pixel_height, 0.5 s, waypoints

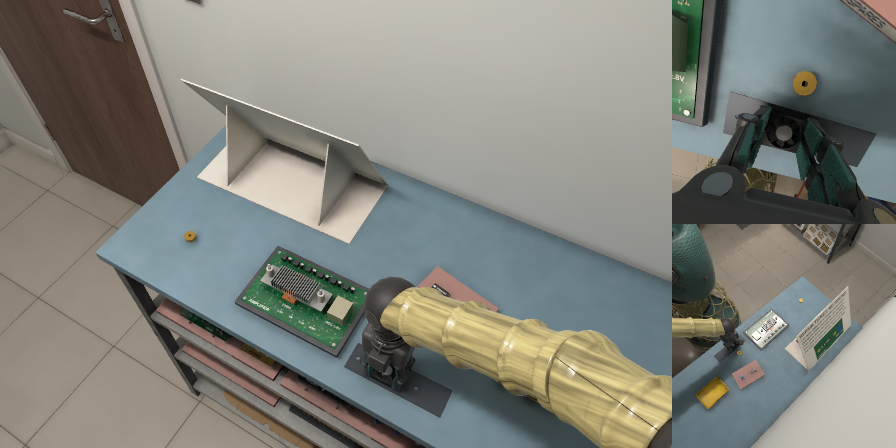R 67 974 415, 1 100 0, 87 -1 -50, 45. Base. Camera 997, -2 79 61, 100 3 0

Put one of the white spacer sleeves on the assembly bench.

R386363040500497500511 B500500500
